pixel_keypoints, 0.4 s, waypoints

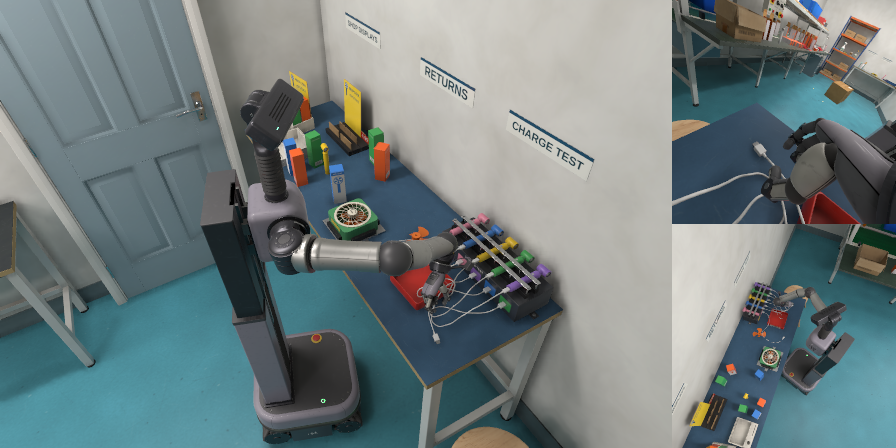R 316 260 1409, 33 87 36, -80 46 -38, 17, tips 14 19 91, 14 60 92, 5 36 62, -8 34 55. Base. Camera 1260, -9 -72 -69

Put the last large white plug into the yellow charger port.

R595605506604652504591657511t500500500i500500500m500500499r500500500 B500500500
